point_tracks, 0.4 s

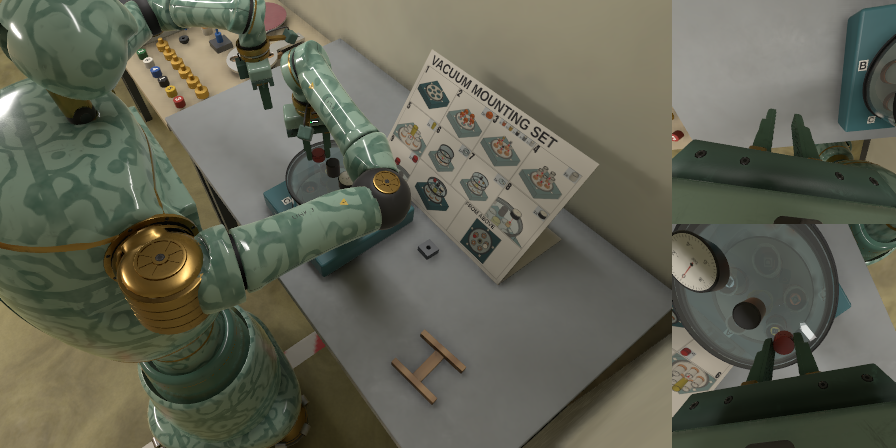R -38 -153 959, 7 58 81, -99 15 -3, 27. L -163 -292 1058, 7 58 81, 26 78 -57, 23. Base. Camera 842, -6 -58 -81
0: (311.1, 106.7, 0.862)
1: (328.2, 149.7, 0.960)
2: (306.2, 152.9, 0.959)
10: (254.4, 53.4, 0.960)
11: (266.9, 104.3, 1.045)
12: (263.8, 92.9, 1.070)
base: (0.000, 0.000, 0.000)

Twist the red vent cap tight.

0: (311.0, 107.8, 0.864)
1: (330.5, 150.2, 0.962)
2: (303.7, 154.1, 0.961)
10: (254.6, 53.5, 0.960)
11: (267.1, 104.4, 1.045)
12: (264.0, 92.9, 1.070)
